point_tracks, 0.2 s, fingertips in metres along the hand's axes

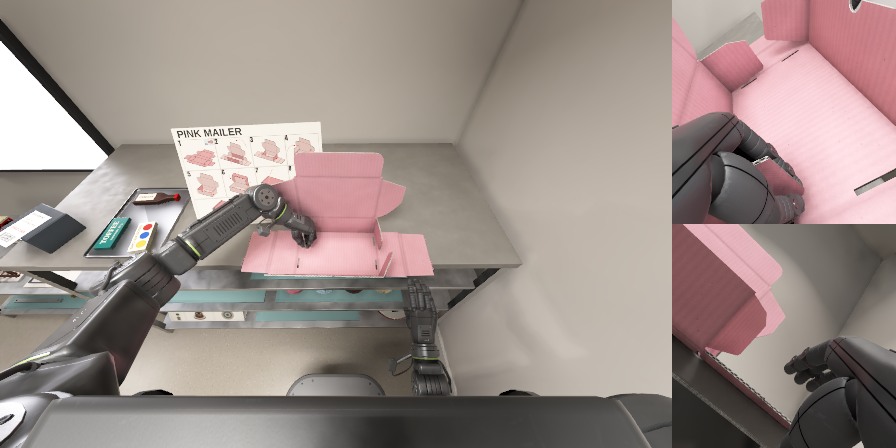R 199 199 610, 1 -47 88, 1 -88 -47, 81, tips 13 -10 103, 18 90 104, 3 90 105, -10 90 103, -23 85 87. L -92 64 686, 1 73 68, -100 7 -6, 0, tips 12 -31 104, 17 -43 105, 4 -41 103, -10 -39 101, -23 -45 91. Base. Head 0 52. Camera 1452, 0 -62 -78
0: (422.9, 336.4, 0.504)
1: (405.2, 309.2, 0.634)
2: (411.0, 282.1, 0.587)
3 thumb: (0.013, -0.010, 0.103)
4 index: (0.018, 0.090, 0.104)
5 middle: (0.003, 0.090, 0.105)
6 ring: (-0.010, 0.090, 0.103)
7 little: (-0.023, 0.085, 0.087)
10: (300.5, 214.1, 0.604)
11: (301.7, 244.0, 0.686)
12: (308.3, 243.5, 0.687)
13 thumb: (0.012, -0.031, 0.104)
14 index: (0.017, -0.043, 0.105)
15 middle: (0.004, -0.041, 0.103)
16 ring: (-0.010, -0.039, 0.101)
17 little: (-0.023, -0.045, 0.091)
base: (0.000, 0.000, 0.000)
head: (0.001, 0.902)

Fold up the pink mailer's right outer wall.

0: (417.0, 338.2, 0.531)
1: (401.3, 308.5, 0.660)
2: (407.3, 284.6, 0.606)
3 thumb: (0.013, -0.011, 0.103)
6 ring: (-0.010, 0.089, 0.103)
7 little: (-0.024, 0.087, 0.086)
10: (301.0, 216.4, 0.614)
11: (302.0, 246.3, 0.693)
12: (308.5, 245.8, 0.694)
13 thumb: (0.016, -0.054, 0.093)
14 index: (0.017, -0.031, 0.099)
15 middle: (0.004, -0.037, 0.101)
16 ring: (-0.010, -0.038, 0.101)
